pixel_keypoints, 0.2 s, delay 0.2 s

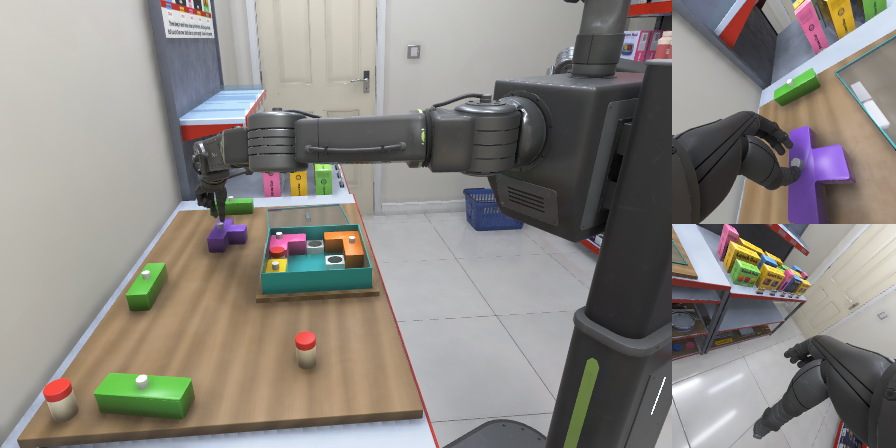R 522 -260 1191, 2 92 40, -49 -34 80, 81, tips 13 -10 103, 18 89 104, 3 90 105, -11 90 102, -24 88 86. L -289 -22 1061, 3 92 40, 48 34 -81, 24, tips 13 -21 104, 20 -58 106, 5 -58 105, -9 -34 55, -18 -33 50. Base. Camera 490, -2 -92 -40

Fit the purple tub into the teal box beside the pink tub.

R691293500t500500500 L377417501386492498381481504t500500500m500500500r500500500l500500500 B500500500
